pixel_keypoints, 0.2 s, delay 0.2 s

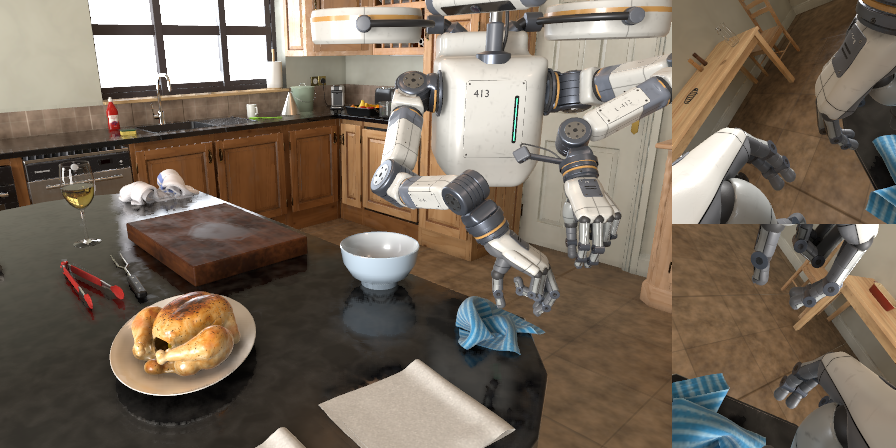R 319 137 938, 0 95 32, 95 9 -29, 44, tips 15 17 125, 24 76 126, 6 77 126, -10 41 66, -22 40 60. L 432 57 964, 2 95 30, -3 -30 95, 29, tips 15 -25 124, 23 -69 125, 7 -69 125, -10 -40 66, -21 -39 60. Camera 511, -2 -95 -31

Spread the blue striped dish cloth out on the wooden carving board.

R689538503665631501697636505t500505500i500494500m500494500r500500499l500500500 L747449500732538503747555497t500500500i500500500m500500500r500500500l500500500
